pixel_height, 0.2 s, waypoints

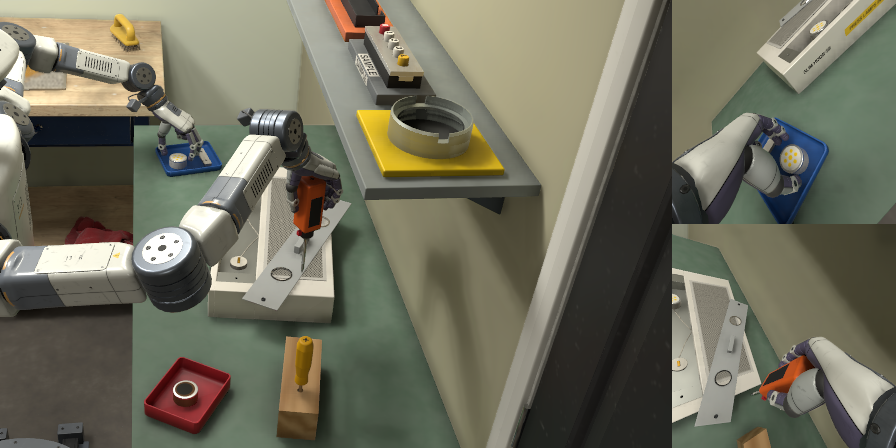R 34 870 1307, 0 100 0, 72 0 69, 35, tips 20 22 124, 21 73 126, 4 72 125, -12 70 122, -28 68 109. L -300 1137 1893, 1 100 0, -99 1 11, 57, tips 15 -11 125, 23 -82 126, 6 -83 126, -10 -40 66, -21 -39 60. Base. Camera 1179, 6 57 82, 99 -10 0

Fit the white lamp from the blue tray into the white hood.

R306201310500500500485t500534488i500480495m500490497r500494498l500500500 L177156029500500500501t500500500i500500500m500499500r500500500l500500500 B500500500
